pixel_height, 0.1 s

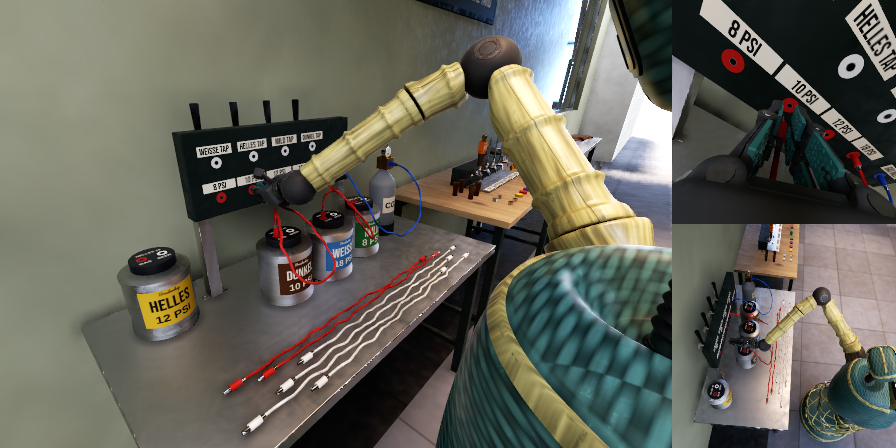R -226 298 944, -58 29 76, 63 -43 64, 14. Base. Camera 638, 0 39 92, 100 0 0

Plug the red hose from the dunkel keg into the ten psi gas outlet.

R260191339500500500486 B500500500
